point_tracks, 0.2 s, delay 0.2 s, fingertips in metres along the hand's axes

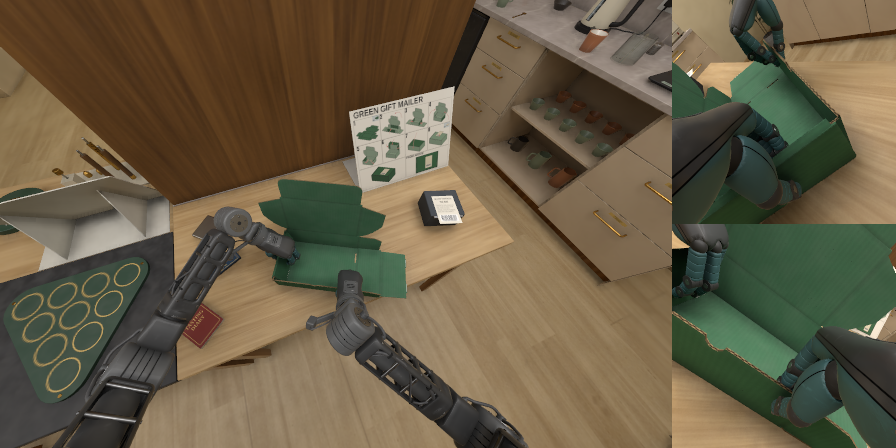R 25 192 660, 1 42 91, 10 -90 42, 0, tips 15 39 124, 22 50 126, 4 51 123, -13 50 122. L -166 114 724, -4 46 89, -99 -16 4, 17, tips 17 -30 125, 23 -62 124, 6 -62 123, -11 -47 61. Base. Head 0 60. Camera 1505, 0 -50 -87
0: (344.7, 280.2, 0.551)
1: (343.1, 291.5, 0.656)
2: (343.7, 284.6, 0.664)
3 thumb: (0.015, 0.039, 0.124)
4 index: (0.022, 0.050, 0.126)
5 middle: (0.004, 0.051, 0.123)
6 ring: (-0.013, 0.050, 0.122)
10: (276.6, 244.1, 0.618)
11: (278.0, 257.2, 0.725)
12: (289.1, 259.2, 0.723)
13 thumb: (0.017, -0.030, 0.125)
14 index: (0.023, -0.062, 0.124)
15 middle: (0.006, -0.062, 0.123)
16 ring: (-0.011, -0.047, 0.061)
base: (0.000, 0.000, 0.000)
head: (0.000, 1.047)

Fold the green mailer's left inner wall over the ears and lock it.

0: (345.2, 281.7, 0.559)
1: (343.8, 293.0, 0.663)
2: (344.4, 286.2, 0.672)
3 thumb: (0.019, 0.071, 0.108)
4 index: (0.019, 0.031, 0.116)
5 middle: (0.004, 0.046, 0.120)
6 ring: (-0.012, 0.044, 0.120)
10: (275.4, 245.6, 0.634)
11: (279.8, 259.9, 0.739)
12: (286.2, 260.9, 0.738)
13 thumb: (0.016, -0.048, 0.120)
14 index: (0.023, -0.061, 0.124)
16 ring: (-0.011, -0.046, 0.061)
head: (-0.002, 1.047)
